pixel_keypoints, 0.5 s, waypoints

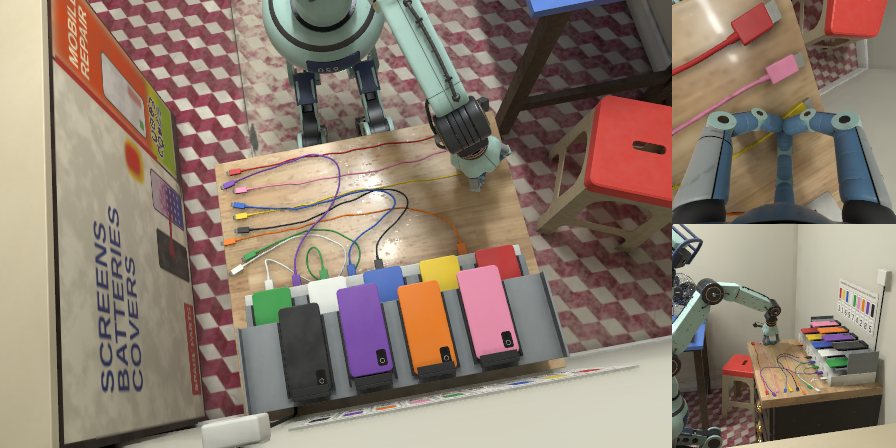R 299 -115 1110, 38 18 91, 68 61 -40, 1, tips 0 -9 131, 7 4 128, -7 5 132. Base. Camera 1054, -7 -28 -96

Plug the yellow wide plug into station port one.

R636373455642399458648405460t500504498i498499500m506496496 B500500500
